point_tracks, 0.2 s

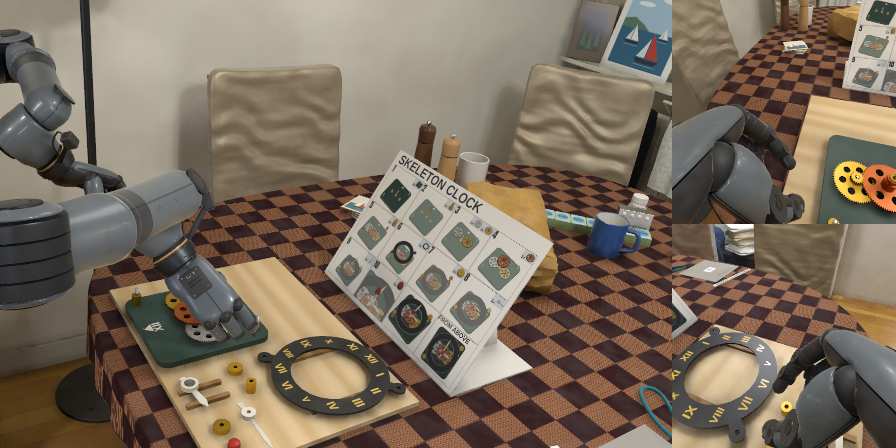R -147 153 1053, 27 61 75, 56 53 -64, 15, tips 17 24 124, 25 67 125, 6 44 75, -13 40 67. L -385 1 1216, 36 92 13, -38 27 -88, 13, tips 16 -26 123, 25 -67 125, 6 -43 74, -13 -40 67. Base. Camera 736, 11 -89 -44
0: (207.0, 280.3, 0.963)
1: (233.8, 315.8, 1.064)
2: (244.7, 330.0, 1.042)
3: (0.017, 0.024, 0.124)
4: (0.025, 0.067, 0.125)
5: (0.006, 0.044, 0.075)
6: (-0.013, 0.040, 0.067)
10: (90.5, 160.3, 1.201)
11: (111.7, 226.3, 1.201)
12: (124.0, 221.2, 1.231)
13: (0.016, -0.026, 0.123)
14: (0.025, -0.067, 0.125)
15: (0.006, -0.043, 0.074)
16: (-0.013, -0.040, 0.067)
base: (0.000, 0.000, 0.000)

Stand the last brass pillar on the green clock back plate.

0: (205.7, 293.2, 0.965)
1: (235.5, 330.0, 1.061)
2: (242.9, 341.5, 1.043)
3: (0.017, 0.026, 0.124)
4: (0.025, 0.066, 0.125)
5: (0.006, 0.043, 0.075)
6: (-0.013, 0.041, 0.067)
10: (90.8, 160.7, 1.200)
11: (111.6, 226.8, 1.201)
12: (124.1, 221.6, 1.231)
15: (0.006, -0.043, 0.075)
